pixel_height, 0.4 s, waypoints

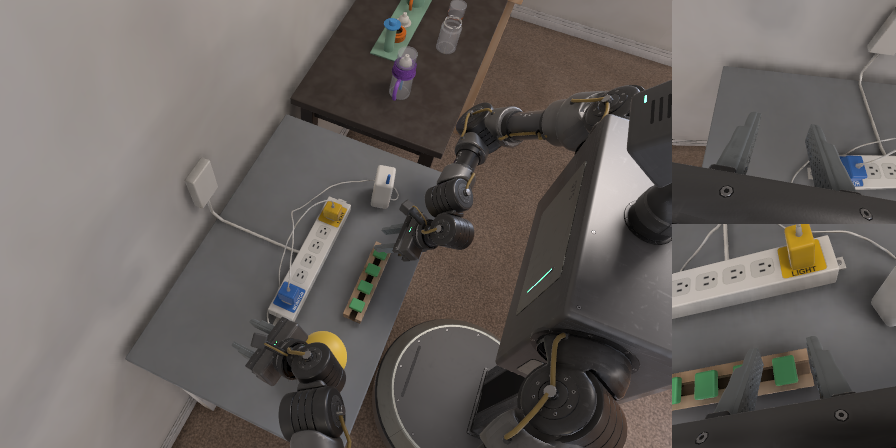R 162 1083 559, -61 74 28, 40 -1 92, 44. L -136 951 273, -68 58 45, 55 0 83, 45. Base. Camera 1176, 3 87 48, 100 -4 0

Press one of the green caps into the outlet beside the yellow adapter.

R382242087499500500500 L247334226500500500500 B500500500
